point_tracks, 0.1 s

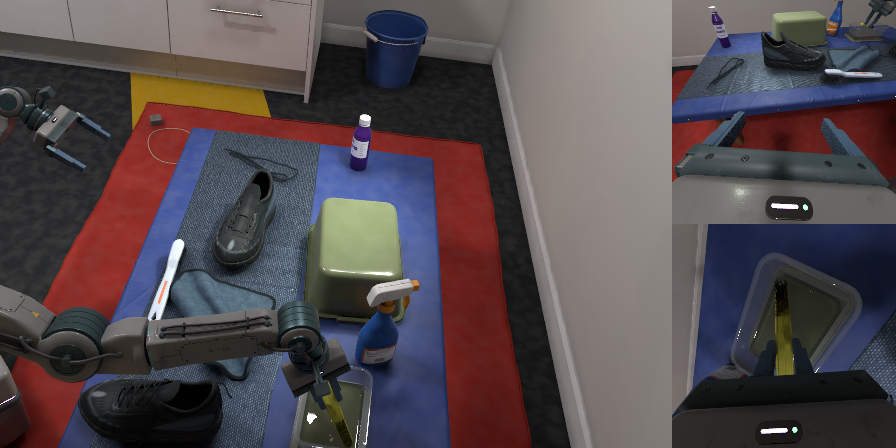R -13 324 1231, 24 73 64, -90 42 -14, 23. L -590 -177 1601, 82 53 24, -25 70 -67, 110. Camera 1132, 10 -73 -67
0: (311.2, 358.2, 1.154)
1: (338.4, 391.8, 1.234)
2: (317.6, 402.2, 1.228)
10: (46.1, 122.1, 1.572)
11: (77.9, 167.1, 1.557)
12: (104.7, 133.6, 1.644)

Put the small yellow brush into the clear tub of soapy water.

0: (311.1, 366.5, 1.166)
1: (332.6, 401.9, 1.244)
2: (323.1, 406.8, 1.241)
10: (46.1, 122.0, 1.572)
11: (77.9, 167.1, 1.557)
12: (104.7, 133.6, 1.644)
